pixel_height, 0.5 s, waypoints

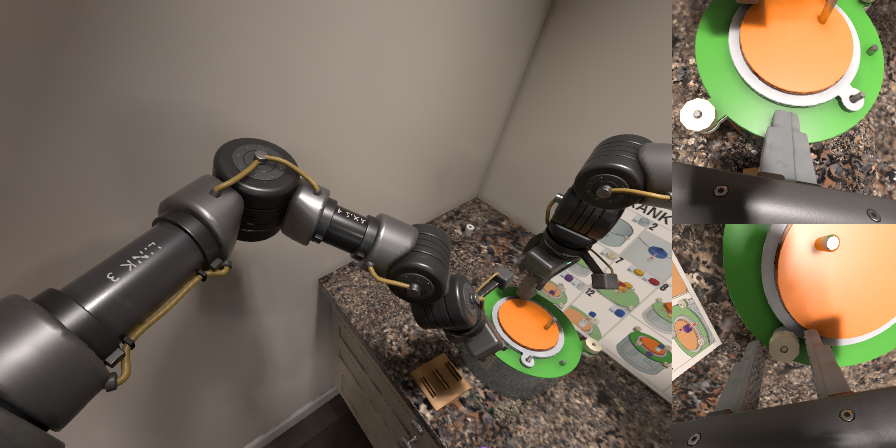R 392 536 375, 0 100 0, -88 0 -48, 36. L 281 550 285, 62 76 17, 25 0 -97, 0. Base. Camera 675, 0 69 72, 100 0 0

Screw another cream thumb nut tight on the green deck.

R530287139500366500500 L488333123500500500501 B500500500
